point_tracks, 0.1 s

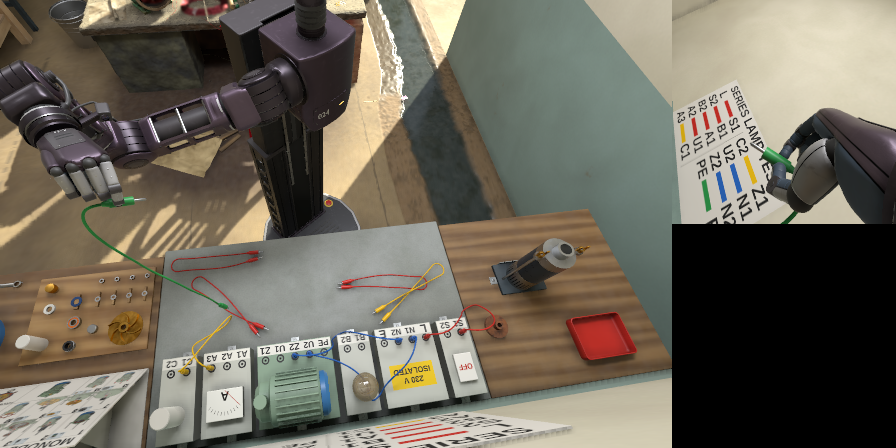R -303 -23 456, 26 89 37, 71 7 -70, 2, tips 16 27 90, 16 45 92, 5 38 53, -9 36 47, -19 35 43. Base. Camera 1026, 3 -45 -89
0: (67.7, 119.4, 0.412)
1: (114.5, 206.4, 0.464)
2: (118.4, 207.0, 0.449)
3: (0.016, 0.027, 0.090)
4: (0.016, 0.045, 0.092)
5: (0.005, 0.038, 0.053)
6: (-0.009, 0.036, 0.047)
7: (-0.019, 0.035, 0.043)
base: (0.000, 0.000, 0.000)

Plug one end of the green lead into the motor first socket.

0: (67.7, 119.2, 0.412)
1: (114.6, 206.3, 0.463)
2: (118.2, 206.9, 0.449)
3: (0.017, 0.049, 0.075)
4: (0.023, 0.020, 0.065)
5: (0.005, 0.038, 0.052)
7: (-0.018, 0.035, 0.042)
